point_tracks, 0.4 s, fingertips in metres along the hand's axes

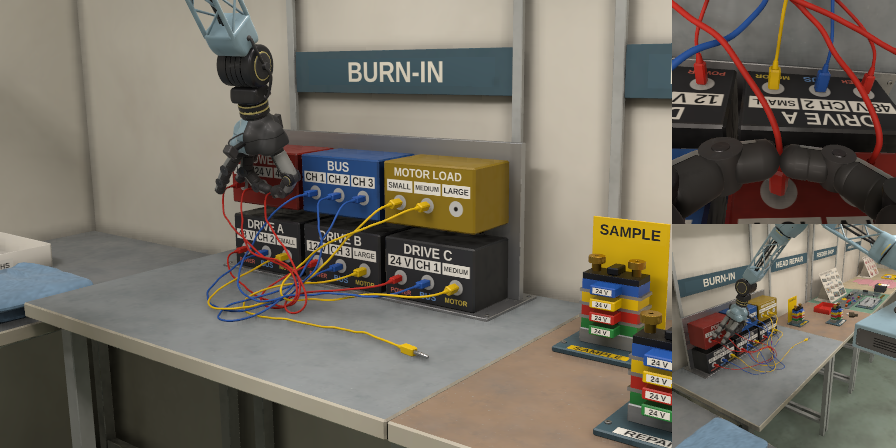R -132 -62 1781, 15 87 48, -80 -18 58, 0, tips 0 -15 158, 30 117 163, 0 7 158, -30 115 165. Camera 1330, -3 -98 -20
0: (259.7, 139.7, 1.724)
1: (274.4, 193.8, 1.776)
2: (267.1, 192.2, 1.787)
3 thumb: (0.000, -0.015, 0.158)
4 index: (0.030, 0.117, 0.163)
5 middle: (0.000, 0.007, 0.158)
6 ring: (-0.030, 0.115, 0.165)

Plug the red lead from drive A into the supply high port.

0: (263.7, 137.7, 1.732)
1: (278.3, 191.6, 1.784)
2: (270.9, 190.0, 1.796)
3 thumb: (0.000, 0.004, 0.145)
4 index: (0.030, 0.105, 0.171)
5 middle: (0.000, -0.019, 0.139)
6 ring: (-0.030, 0.106, 0.171)
